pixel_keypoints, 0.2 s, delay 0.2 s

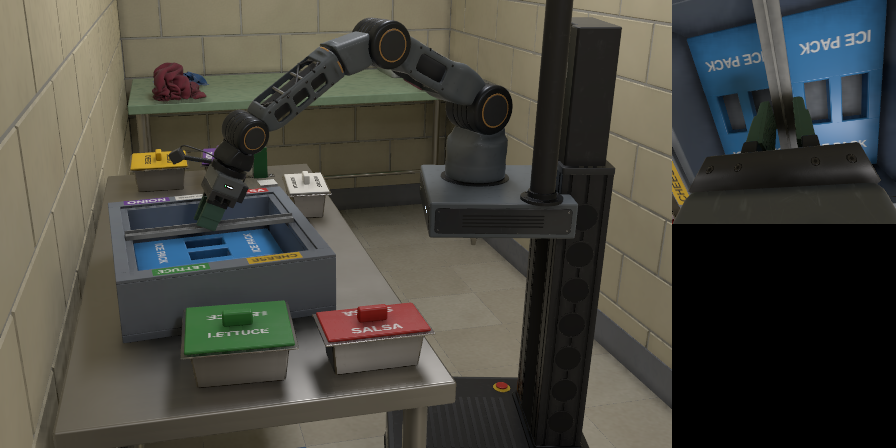R -253 -9 1491, -42 89 18, -31 -33 89, 24. Base. Camera 639, -1 -94 -34

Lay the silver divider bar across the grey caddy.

R395412503371496510370491496 B500500500
